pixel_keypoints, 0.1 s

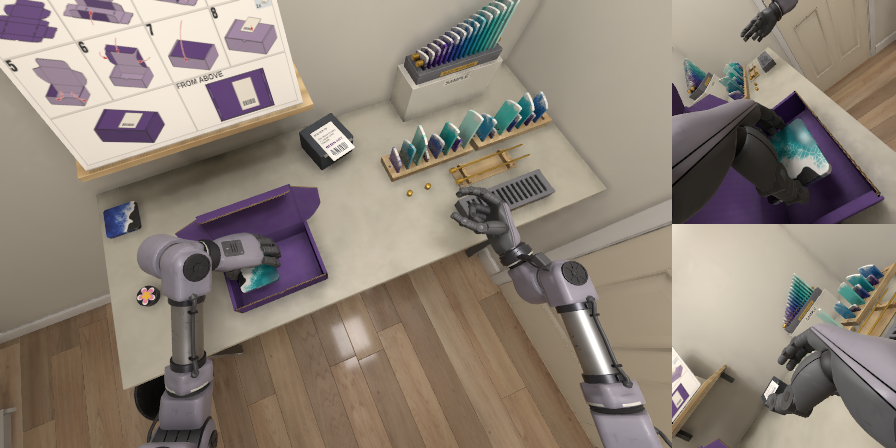R 274 -42 672, -93 -35 13, 38 -86 34, 44, tips 15 17 124, 23 76 126, 5 76 125, -11 40 66, -27 38 59. L -189 104 720, 0 36 93, -93 34 -13, 85, tips 15 3 125, 25 -96 125, 5 -97 125, -15 -97 122, -37 -91 108. Base. Head 0 69. Camera 1661, 0 -36 -93

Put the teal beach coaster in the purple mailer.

R678499500620487502627454498t500500500i500500500m500500500r500500500l500500500 L419535509414567509449546507t501483502i499510501m500507500r500502500l500500500 B500500500
